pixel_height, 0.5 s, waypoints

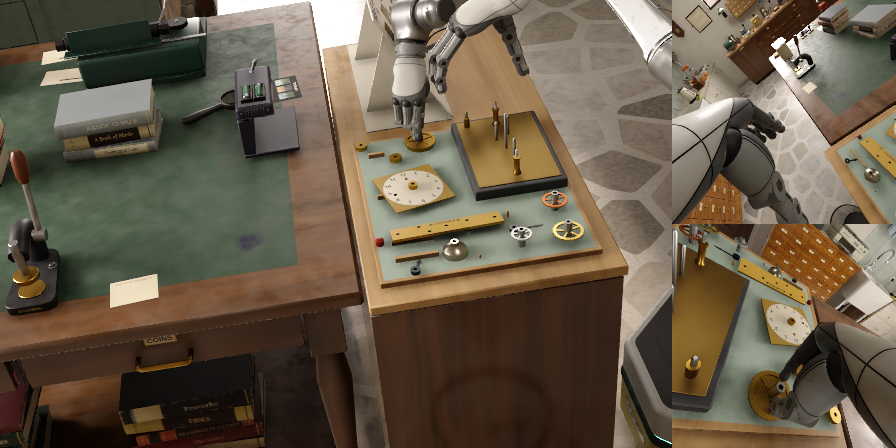R 30 1121 1779, 0 100 0, -25 0 -97, 13, tips 15 30 134, 16 72 136, 7 47 80, -10 44 71. L 122 738 1310, 0 100 0, 100 0 8, 104, tips 9 10 133, 25 -112 135, 6 -113 135, -11 -113 131. Base. Camera 1172, -8 60 79, 99 13 0

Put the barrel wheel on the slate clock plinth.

R418128052500498500492t501506500i501493500m500500499r500500500 L480070435500500500500
